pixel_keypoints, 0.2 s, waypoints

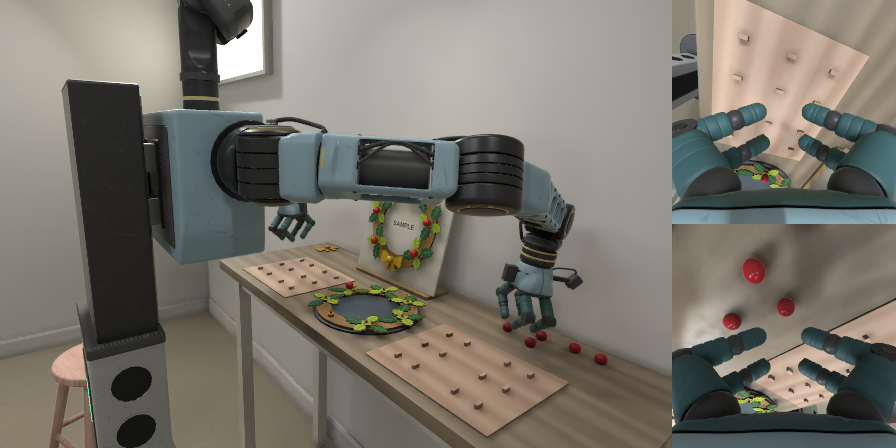R 348 202 799, -17 96 21, -1 22 -98, 30, tips 19 -23 109, 19 23 109, -19 22 109, -19 -22 109. L -124 52 1195, -1 98 22, 59 -17 79, 30, tips 19 23 109, 19 -23 109, -19 -22 109, -19 23 109. Base. Camera 397, 1 -98 -22

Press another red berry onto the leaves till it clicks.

R700579498679658495689675502t500500500i500499500m500499500r500500499 L456464500463523503449528497t500499500i500500500m500500500r500500500 B500500500
